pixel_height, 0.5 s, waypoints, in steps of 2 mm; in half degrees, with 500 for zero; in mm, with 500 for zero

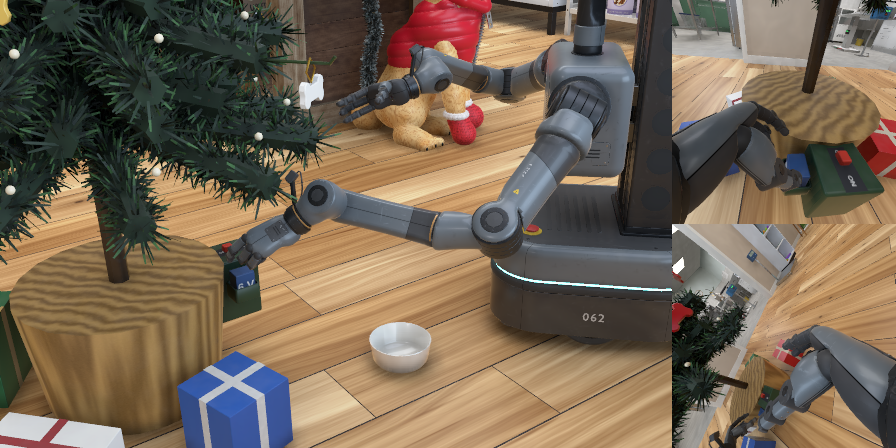R 39 537 1875, -59 14 -80, -75 29 60, 96, tips 17 -13 122, 29 106 124, 6 107 125, -18 107 121. L -219 746 1482, -46 75 47, 71 0 70, 37, tips 16 -10 123, 27 -83 125, 6 -44 75, -13 -40 67. Camera 1030, -2 42 91, 100 4 0

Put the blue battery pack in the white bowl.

R359103246 L249262135507496495501t500499500i500501500m500500500r500500500
